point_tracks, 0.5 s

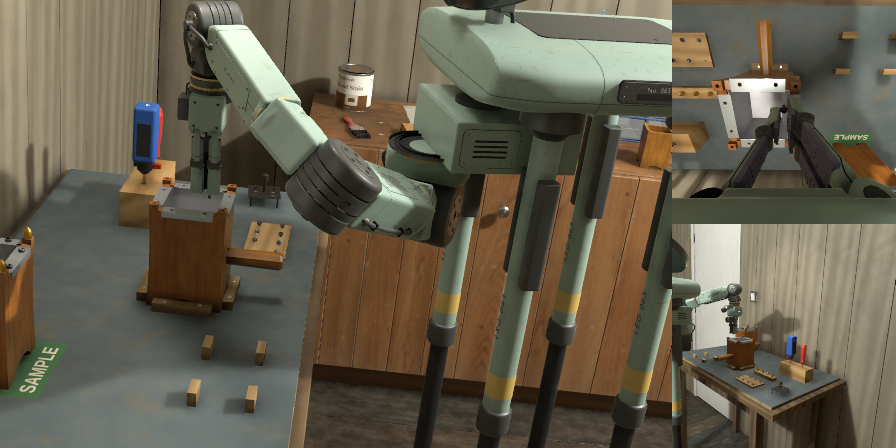R -201 -67 1589, -10 91 40, -4 40 -92, 8. Base. Camera 816, 10 -91 -39
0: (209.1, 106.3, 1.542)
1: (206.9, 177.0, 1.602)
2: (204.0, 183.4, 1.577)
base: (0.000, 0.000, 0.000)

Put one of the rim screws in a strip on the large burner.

0: (204.8, 113.7, 1.531)
1: (201.9, 185.7, 1.588)
2: (199.8, 190.4, 1.569)
